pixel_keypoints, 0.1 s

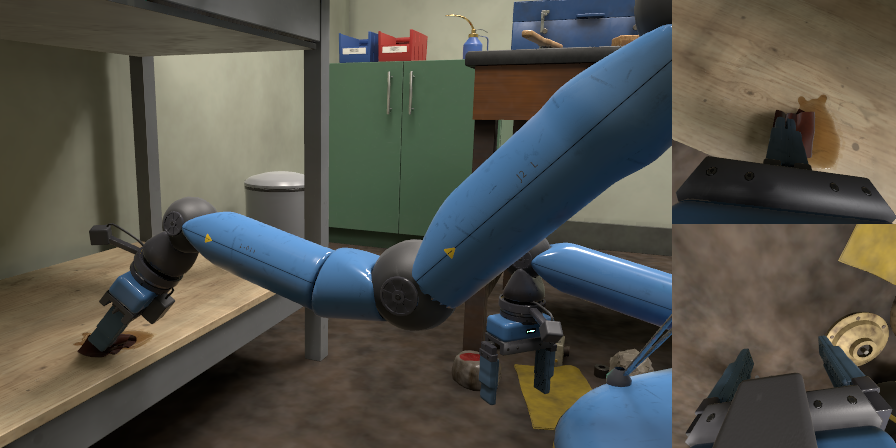R 289 265 918, -1 98 19, 93 -6 35, 94. L -334 163 820, -64 72 26, 18 -19 96, 2. Camera 590, 1 -98 -19

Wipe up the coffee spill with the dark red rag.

R682638500 L314584498271668495265676500
